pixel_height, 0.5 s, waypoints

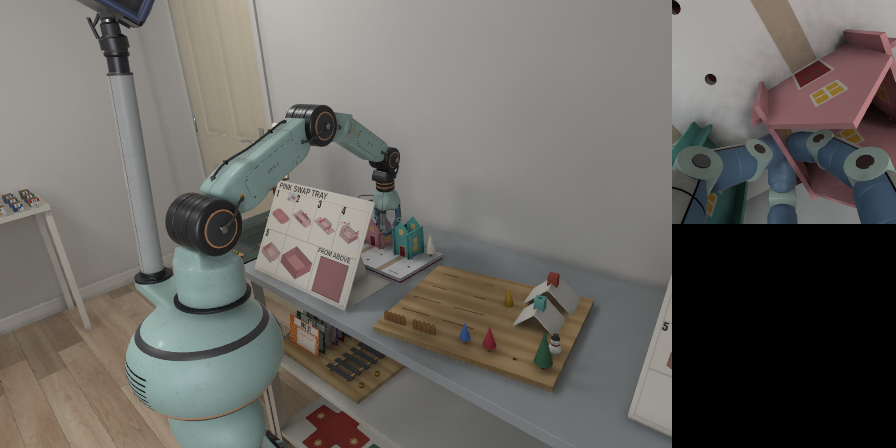R 102 631 1448, -3 100 6, 33 -5 94, 0, tips 0 -7 146, 8 5 147, -6 2 145. Base. Camera 701, -4 38 93, 99 10 0

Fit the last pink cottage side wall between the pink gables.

R386230068t500499500i501501500m499501500 B500500500
